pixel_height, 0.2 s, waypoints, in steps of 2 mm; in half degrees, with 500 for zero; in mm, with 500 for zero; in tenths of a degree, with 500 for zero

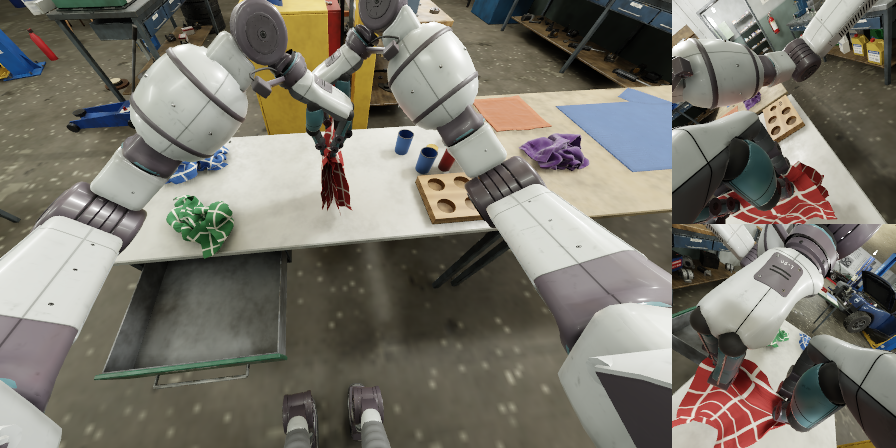R -19 356 564, 0 100 0, -99 0 -11, 0, tips 21 40 154, 29 61 154, 5 61 155. L -12 357 456, -1 100 0, -99 -1 -11, 0, tips 19 -41 153, 29 -60 154, 6 -62 155. Base. Camera 1444, 0 84 55, 100 0 0

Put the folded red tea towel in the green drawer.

R328121545500500500499t504536486i500480491m501489494 L330148544t505469489i499519492m501511494 B490515501
